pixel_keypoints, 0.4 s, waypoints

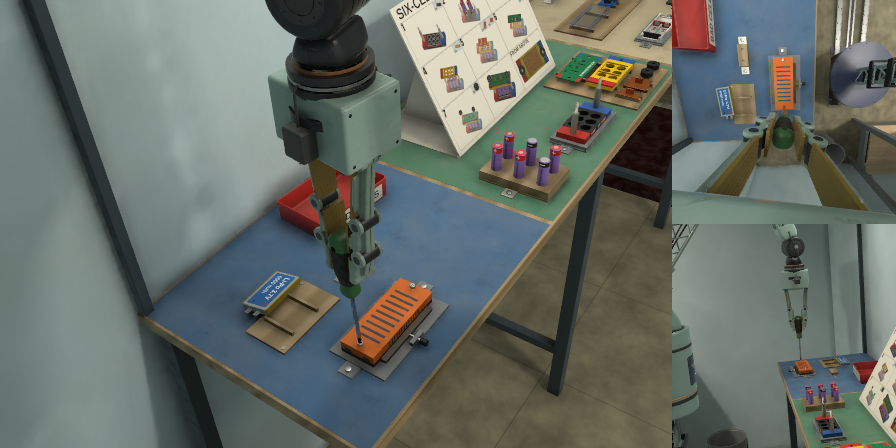R 16 38 864, 8 78 63, 67 42 -61, 30. Base. Camera 771, -8 -77 -63

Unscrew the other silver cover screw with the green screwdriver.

R506428500505546485521548515 B500500500
